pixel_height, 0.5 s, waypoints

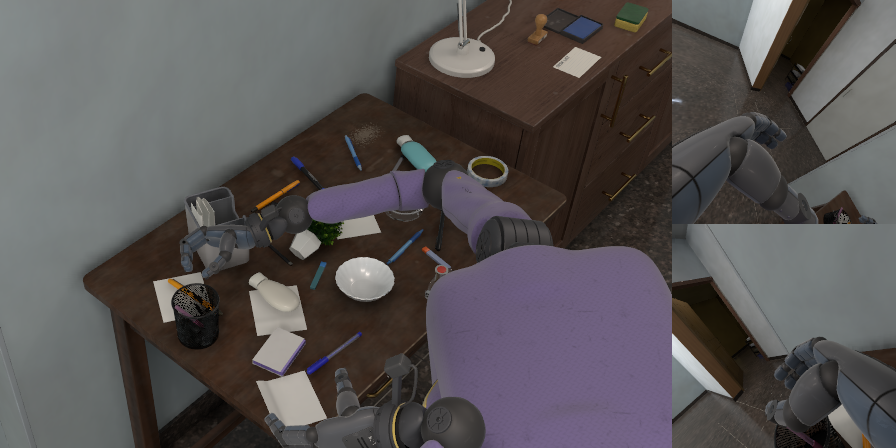R -202 1225 1208, -46 31 -83, -88 -1 48, 26, tips 17 19 105, 26 61 106, 7 61 106. L 4 964 721, -43 37 82, 78 -31 55, 83, tips 17 11 104, 26 -92 107, 7 -92 107. Camera 1391, 3 68 74, 100 -4 0

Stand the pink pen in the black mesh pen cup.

R205239207501500500501t500499500i500499501m500499501 L309401427500500500500
